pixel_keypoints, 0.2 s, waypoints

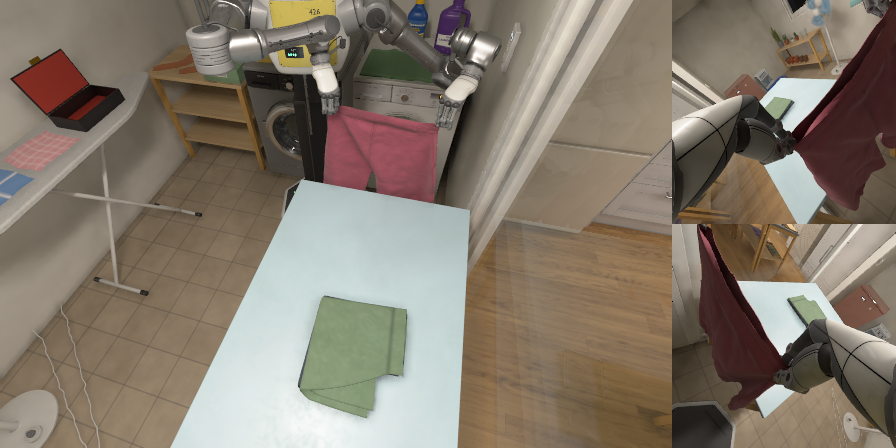R -15 -395 1116, 0 50 87, 28 83 -48, 0, tips 17 42 134, 25 55 136, 4 53 136, -12 51 131. L 343 -324 1044, -6 69 72, 65 -53 55, 0, tips 18 -50 133, 28 -58 137, 5 -47 131, -11 -51 131. Base. Camera 986, -4 -61 -80

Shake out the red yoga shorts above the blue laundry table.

R494292517494333515495339515t505536482i495478490m501487493r500501500 L614304517605356515602359515t504468482i491526488m500503498r500499500 B500500500
